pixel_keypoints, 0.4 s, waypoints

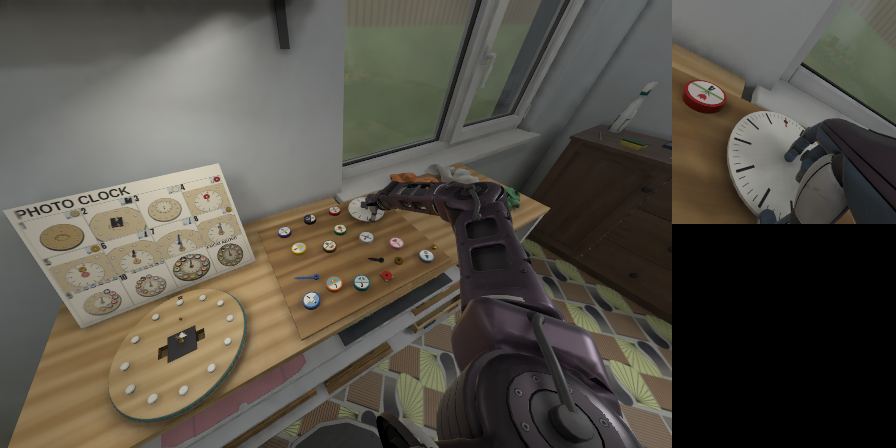R 119 -36 822, -12 67 73, -10 -74 66, 34, tips 13 7 96, 13 72 100, 5 37 60, -9 34 53, -18 33 48. Base. Camera 555, 0 -74 -67

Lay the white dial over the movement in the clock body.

R542424448534472459532461449t500510499i501490499m500500496r500500497l500500497 B500500500
